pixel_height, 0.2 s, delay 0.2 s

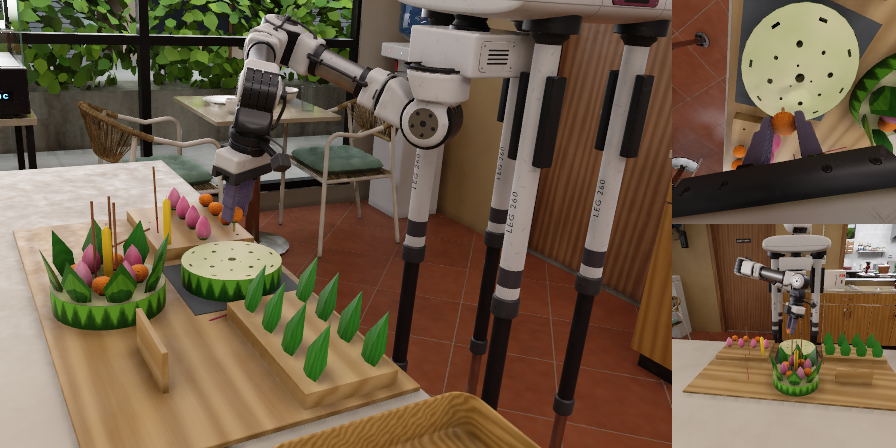R -153 391 1117, -18 98 11, -50 1 -87, 28. Base. Camera 517, 2 34 94, 100 -6 0

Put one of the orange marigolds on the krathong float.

R232237107499500500472 B500500500
